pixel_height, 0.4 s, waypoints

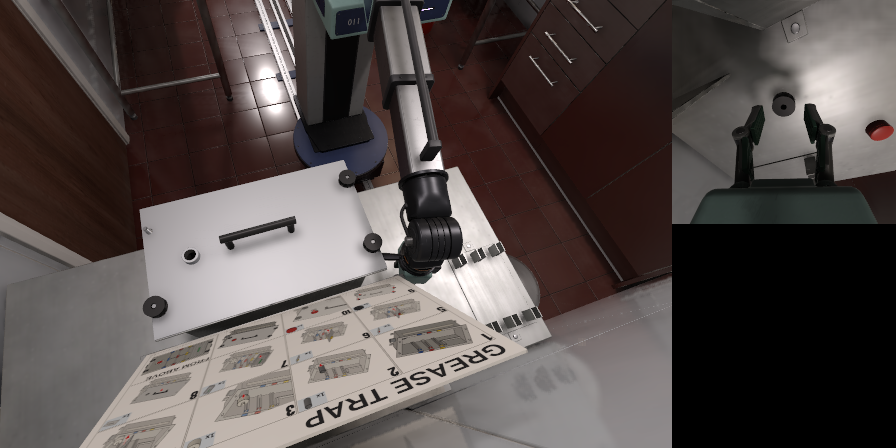R 188 728 207, 0 100 0, 2 0 100, 52. Camera 767, 5 91 42, 100 -6 0

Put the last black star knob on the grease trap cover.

R398281013500500500500
